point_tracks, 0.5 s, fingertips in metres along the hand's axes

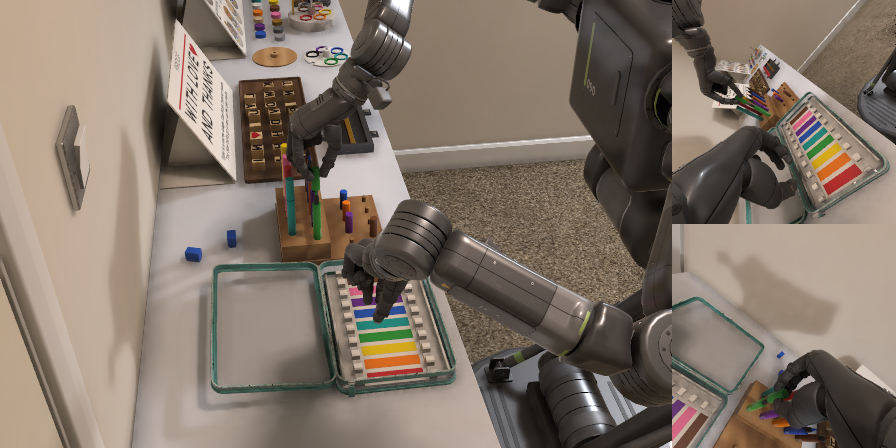R -32 -87 1213, 1 79 61, -99 9 -10, 6, tips 15 36 124, 24 58 125, 6 57 125, -10 42 58, -22 42 52. L 57 112 1037, -16 80 58, 12 60 -79, 20, tips 15 -29 125, 24 -64 125, 6 -64 125, -10 -41 66, -21 -39 60. Base. Camera 851, -1 -80 -61
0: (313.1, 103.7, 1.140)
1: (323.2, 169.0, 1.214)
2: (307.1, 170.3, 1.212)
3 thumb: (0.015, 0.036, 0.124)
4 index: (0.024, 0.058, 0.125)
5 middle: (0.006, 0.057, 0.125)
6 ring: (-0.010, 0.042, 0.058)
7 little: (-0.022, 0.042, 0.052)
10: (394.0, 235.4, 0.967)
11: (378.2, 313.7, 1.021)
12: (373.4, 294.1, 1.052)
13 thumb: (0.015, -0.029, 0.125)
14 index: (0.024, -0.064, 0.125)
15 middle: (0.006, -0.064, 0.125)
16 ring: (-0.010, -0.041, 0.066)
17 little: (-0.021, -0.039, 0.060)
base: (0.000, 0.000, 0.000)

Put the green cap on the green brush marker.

0: (313.9, 120.0, 1.157)
1: (325.9, 183.3, 1.232)
2: (305.9, 184.9, 1.229)
3 thumb: (0.015, 0.033, 0.125)
4 index: (0.024, 0.062, 0.125)
5 middle: (0.006, 0.061, 0.126)
7 little: (-0.021, 0.041, 0.053)
10: (394.1, 235.3, 0.967)
11: (378.3, 313.4, 1.021)
12: (373.5, 294.0, 1.052)
15 middle: (0.006, -0.063, 0.125)
16 ring: (-0.010, -0.040, 0.066)
17 little: (-0.021, -0.039, 0.059)
